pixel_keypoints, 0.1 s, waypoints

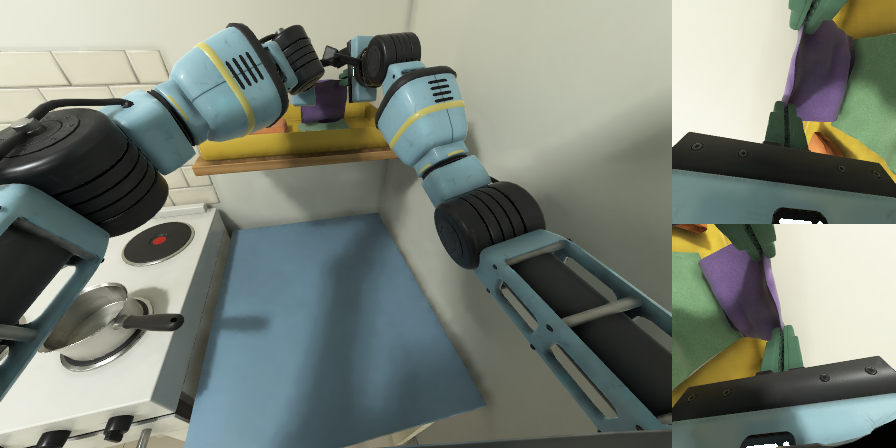R 21 -359 557, -36 -39 85, -6 -90 -43, 3. L -75 -346 547, -6 -42 90, 5 90 43, 3. Base. Head -3 40. Camera 1407, 0 -76 -64

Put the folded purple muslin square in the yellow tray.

R531267488507292491507281498 L464272488469295491469284498 B500500500
